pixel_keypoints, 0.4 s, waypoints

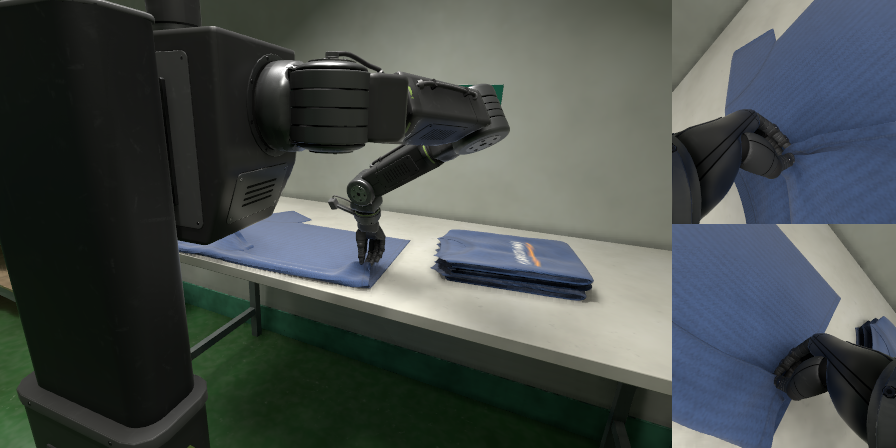R 67 94 943, -15 99 -2, 39 8 92, 0, tips 13 38 102, 18 49 105, 3 47 104, -11 44 102, -24 46 92. L -344 5 1189, -16 99 -2, -39 -8 -92, 0, tips 13 -36 102, 18 -49 105, 3 -48 104, -10 -44 102, -24 -46 92. Base. Camera 408, 1 -96 -30

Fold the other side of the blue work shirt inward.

R532484502524554499527553506t501507497i500493498m500499500r500500500l500500500 L400446504391500500397501508t500494498i500505498m500501499r500499500l500500500 B500500500
